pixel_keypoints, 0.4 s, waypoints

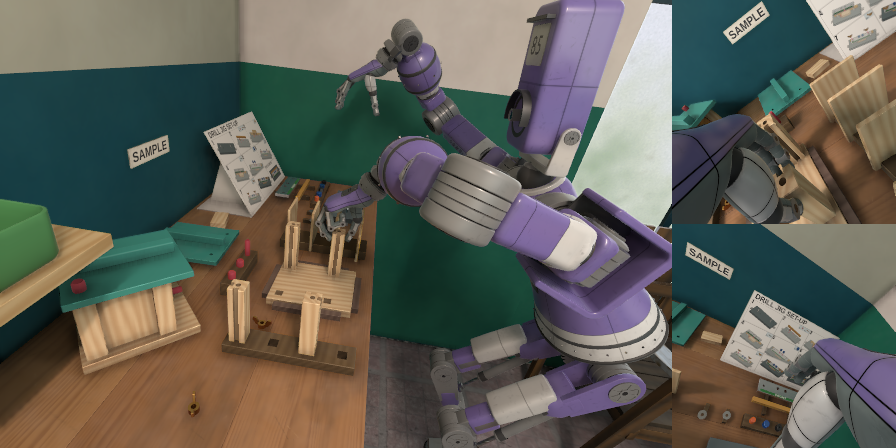R 62 -337 1013, -11 89 45, -92 -26 29, 96, tips 15 -12 123, 21 106 124, 4 106 125, -13 107 122. L 6 26 813, -11 88 45, 99 15 -6, 28, tips 17 -25 124, 25 -68 125, 8 -68 125, -10 -43 56. Base. Camera 516, 11 -89 -45

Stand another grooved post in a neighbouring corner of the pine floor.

R526260500 L508430484515507484490500486t499507500i500493500m500493500r500502506 B500500500
